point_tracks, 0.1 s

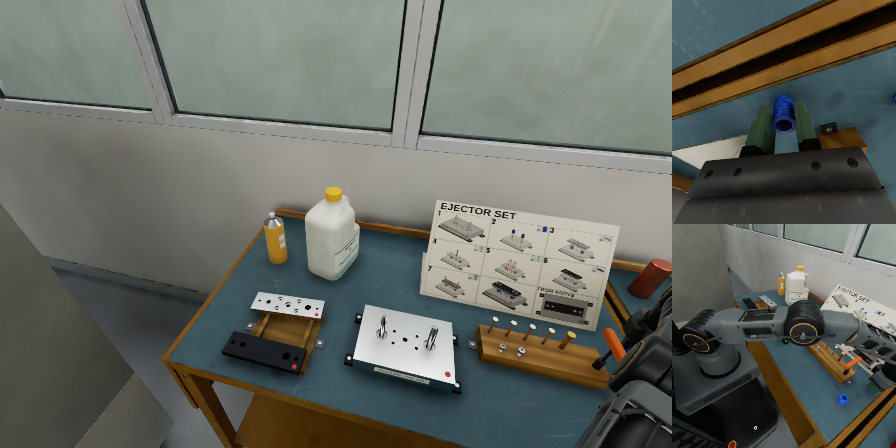R 696 301 690, 0 80 60, -41 55 -73, 25. Base. Camera 687, 0 -81 -59
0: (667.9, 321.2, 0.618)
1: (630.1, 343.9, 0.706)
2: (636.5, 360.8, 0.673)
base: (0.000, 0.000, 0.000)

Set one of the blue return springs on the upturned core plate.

0: (669.4, 319.4, 0.615)
1: (631.8, 343.7, 0.701)
2: (637.3, 357.9, 0.673)
